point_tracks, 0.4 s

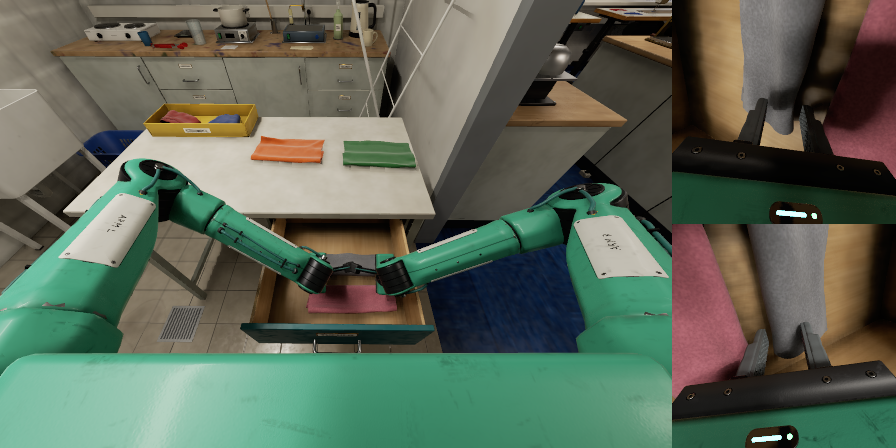R 140 158 735, 0 17 99, 0 -99 17, 38. L -53 156 741, 0 17 98, 0 98 -17, 38. Base. Head 0 52. Camera 1387, 0 -62 -79
0: (385.5, 273.1, 0.617)
1: (377.8, 280.2, 0.731)
2: (377.3, 262.1, 0.740)
10: (316.2, 271.7, 0.622)
11: (319.0, 279.2, 0.735)
12: (319.2, 261.3, 0.746)
base: (0.000, 0.000, 0.000)
head: (-0.001, 0.901)

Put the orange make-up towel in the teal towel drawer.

0: (385.8, 272.8, 0.611)
1: (378.0, 280.1, 0.724)
2: (377.5, 261.8, 0.734)
10: (316.5, 271.2, 0.615)
11: (319.2, 279.0, 0.728)
12: (319.5, 260.7, 0.739)
head: (0.000, 0.901)
